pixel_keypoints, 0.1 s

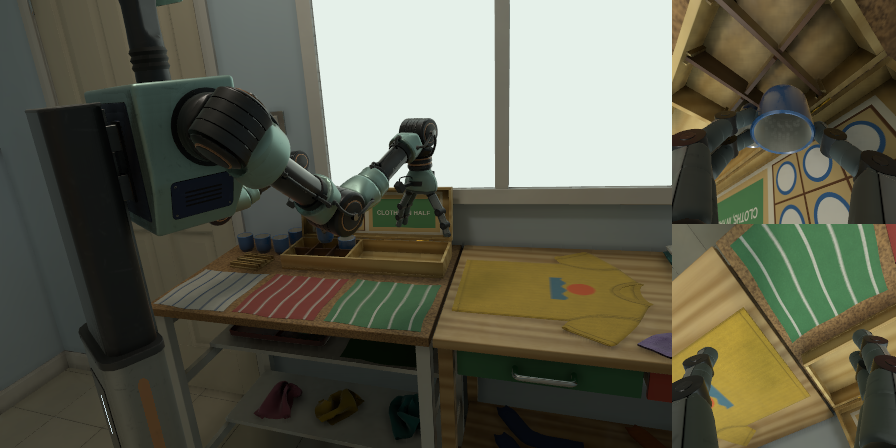R 221 4 1211, 10 95 30, -62 -17 76, 126, tips 0 -75 146, 12 74 147, -12 74 147. L -42 3 1600, 37 85 36, -30 -26 92, 51, tips 0 34 145, 12 -33 146, -12 -35 146. Base. Camera 599, -10 -95 -30

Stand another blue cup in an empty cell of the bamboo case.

R583432500 L474458502486502498491508506t500484496i500513497m500513498 B500500500
